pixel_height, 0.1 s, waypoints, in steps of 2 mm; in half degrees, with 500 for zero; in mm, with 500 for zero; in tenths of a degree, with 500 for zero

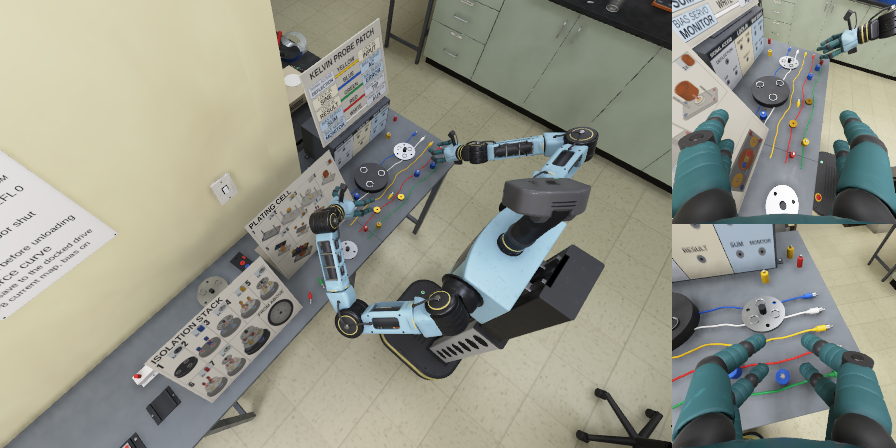R 423 1117 916, -44 67 60, 81 0 59, 36, tips 19 -26 131, 19 26 131, -19 26 131, -19 -26 131. L 48 973 589, 42 58 70, 89 -12 -44, 112, tips 19 66 131, 19 -66 131, -19 -66 131, -19 66 131. Base. Camera 2067, -1 89 45, 100 1 0

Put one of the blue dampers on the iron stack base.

R435152469500500500502t500499500i500501500m500501500r500499500 L352198547500500500500 B500500500
